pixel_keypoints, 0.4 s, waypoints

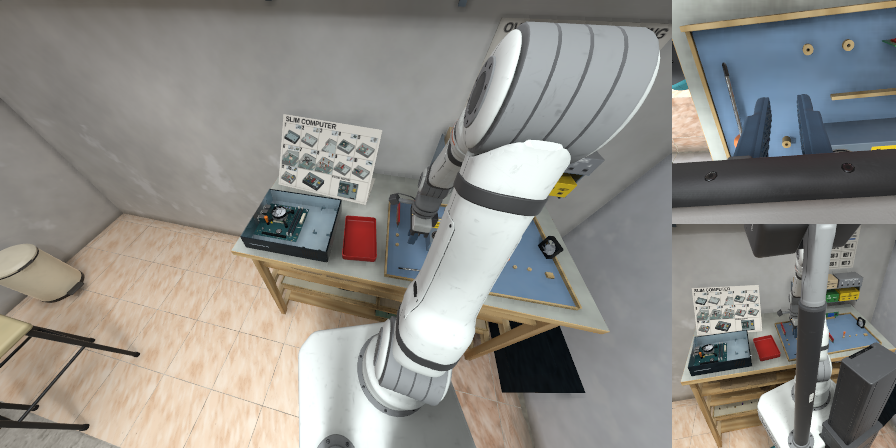R 246 42 727, -1 65 76, 21 -74 64, 22. Base. Camera 1536, 0 -65 -76

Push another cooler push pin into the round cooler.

R631498489615543490614527490
